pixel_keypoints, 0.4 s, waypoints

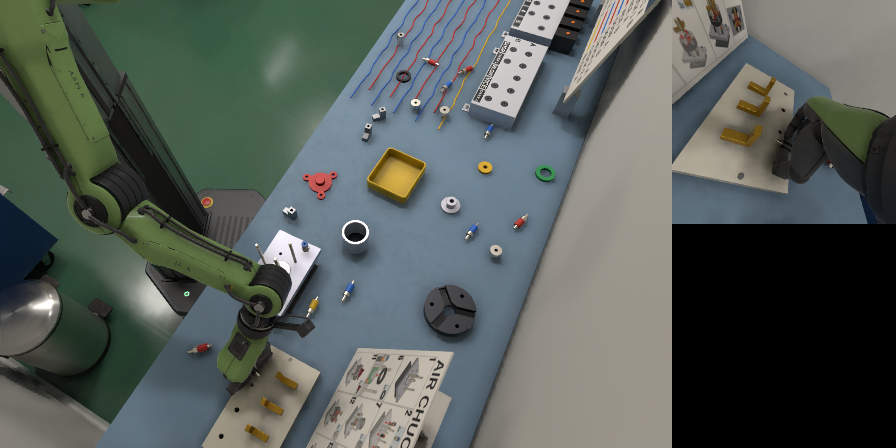R -155 280 907, 6 48 88, -65 69 -33, 9, tips 18 30 107, 18 64 108, 7 43 74, -10 40 66. Base. Camera 933, -5 -48 -88

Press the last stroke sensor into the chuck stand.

R400692474421703478408725476t500499501i500500500m500500500r500500499
